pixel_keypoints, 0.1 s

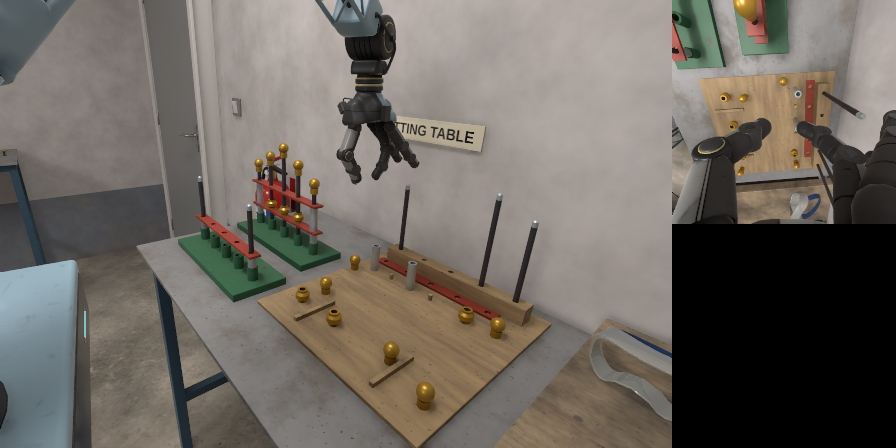R 71 -121 838, 0 92 39, 83 -22 51, 34, tips 0 -30 176, 30 125 157, 0 28 178, -30 123 158. Camera 466, 4 -93 -36

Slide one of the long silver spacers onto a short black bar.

R541374542530451542547445539t500500500i500500500m500500500r500502498
